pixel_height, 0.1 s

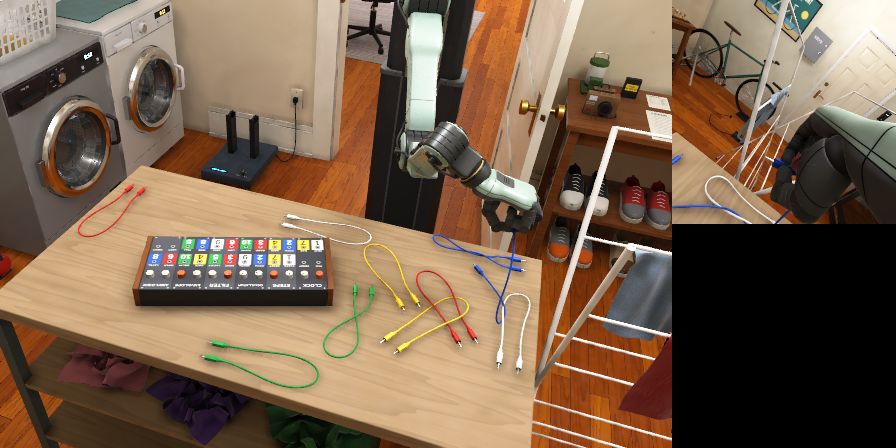R 427 758 999, 25 97 -8, 94 -26 -21, 0, tips 23 44 128, 25 66 131, 8 54 75, -14 52 67. Base. Camera 993, 4 60 80, 100 -6 0

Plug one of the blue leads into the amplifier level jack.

R527216294495509496500t503523487i506477483m500500500r500500500
